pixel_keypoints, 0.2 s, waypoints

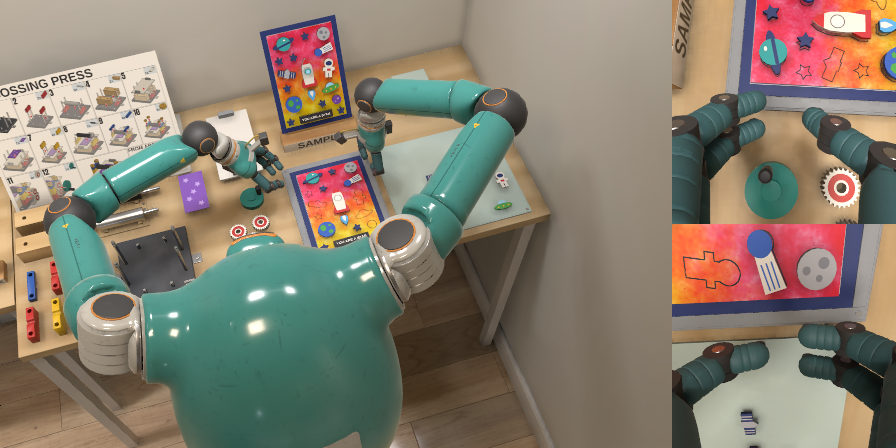R 83 -143 1650, 4 52 86, -27 -82 51, 18, tips 0 -18 129, 12 17 131, -12 17 131. L -136 -109 1608, 59 27 76, 28 82 -51, 26, tips 0 22 145, 12 -21 146, -12 -21 146. Base. Camera 1381, -4 -52 -85

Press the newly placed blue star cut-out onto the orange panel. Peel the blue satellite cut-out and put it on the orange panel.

R558360498560418498555399498t500500500i500500500m500500500 L414397507452438506447410508t500500500i500499500m500499500 B500500500
